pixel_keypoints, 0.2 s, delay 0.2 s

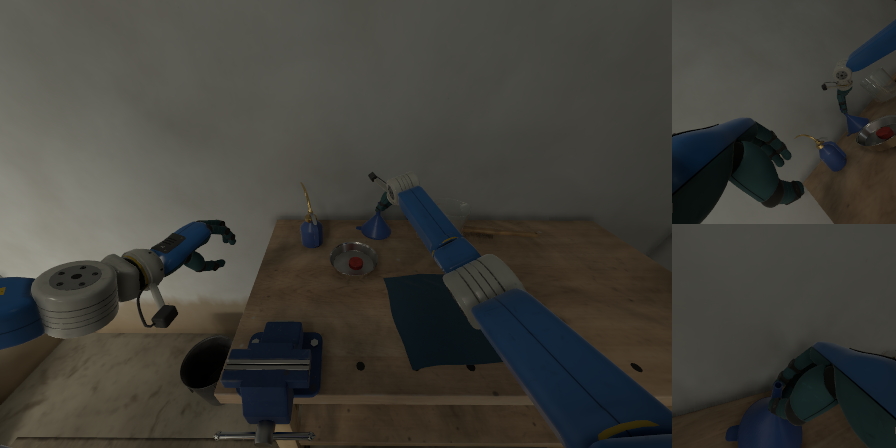R 159 -61 847, -41 48 78, 66 -44 61, 9, tips 14 32 124, 22 58 125, 4 56 125. L -236 57 497, 21 30 93, -27 93 -24, 33, tips 15 -23 124, 21 -71 125, 4 -71 125. Base. Head 0 35. Camera 1432, 0 -81 -58

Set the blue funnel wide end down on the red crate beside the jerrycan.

R569420418545457431547453424t502511497i499492497m500497498 L340517500383557500393521500t500501500i500500500m500501500 B500500500 E501501
